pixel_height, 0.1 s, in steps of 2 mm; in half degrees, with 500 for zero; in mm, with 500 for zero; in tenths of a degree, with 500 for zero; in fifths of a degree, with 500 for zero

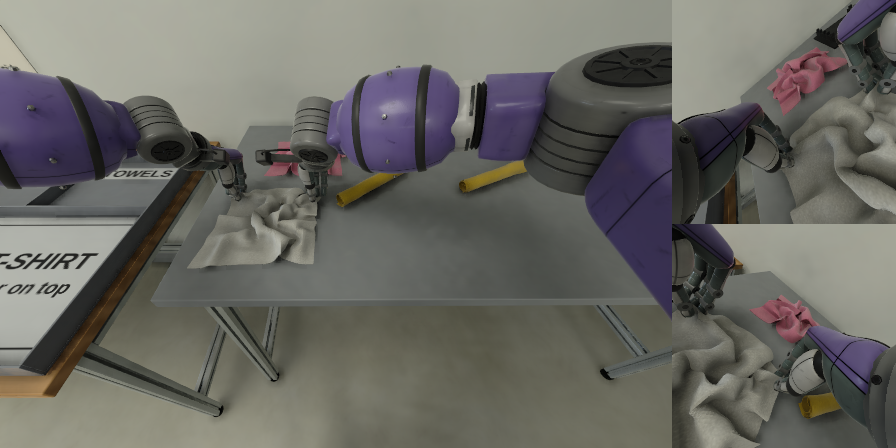R -55 344 433, 0 100 2, -12 -2 99, 0, tips 15 36 125, 22 50 126, 4 50 126, -13 47 122. L -222 345 437, 0 100 3, -13 3 -99, 0, tips 15 -36 125, 21 -50 125, 4 -49 127, -12 -47 122. Base. Head 0 46. Camera 1238, 0 72 70, 100 0 0

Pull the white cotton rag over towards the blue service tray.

R311186457502499500500t501513496i499492497m500495498r500500500 L235185456502501500500t501486496i499507497m501505497r500499500 B500500500 E500499
